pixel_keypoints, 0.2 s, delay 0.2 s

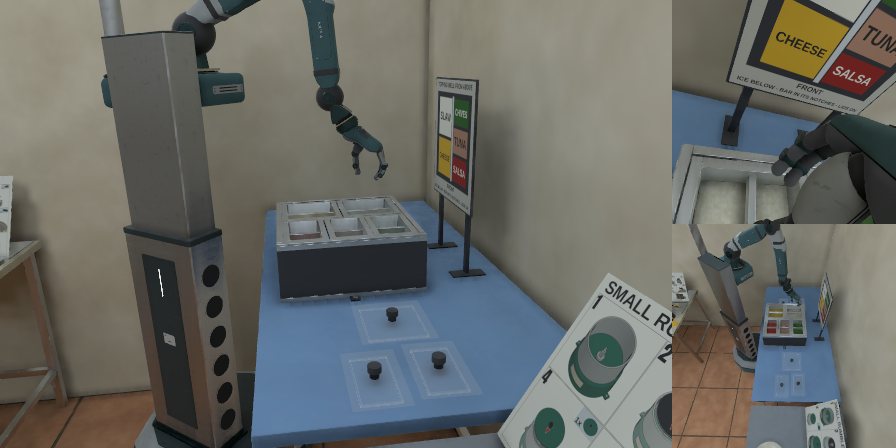R 91 -148 1454, -1 86 51, 91 22 -35, 44, tips 15 17 125, 24 76 126, 6 77 125. Base. Camera 1326, -4 -95 -30

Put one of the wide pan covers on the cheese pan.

R542354561526410546545414558t500500500m501500500 B500500500
